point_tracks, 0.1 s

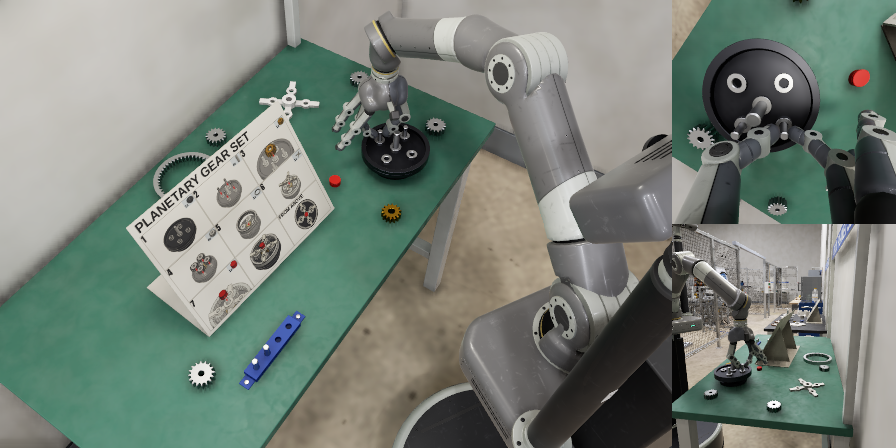R 108 -228 1527, 0 58 82, -99 14 -10, 10, tips 0 -17 176, 30 104 173, 0 15 178, -30 103 173. Base. Camera 1199, -1 -58 -82
0: (382.1, 92.6, 1.429)
1: (385.2, 128.6, 1.528)
2: (373.3, 130.1, 1.526)
3: (0.000, -0.017, 0.176)
4: (0.030, 0.104, 0.173)
5: (0.000, 0.015, 0.178)
6: (-0.030, 0.103, 0.173)
base: (0.000, 0.000, 0.000)

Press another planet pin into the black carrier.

0: (382.6, 85.9, 1.410)
1: (387.0, 122.6, 1.510)
2: (372.5, 124.5, 1.506)
3: (0.000, -0.021, 0.176)
4: (0.030, 0.103, 0.173)
5: (0.000, 0.018, 0.178)
6: (-0.030, 0.102, 0.172)
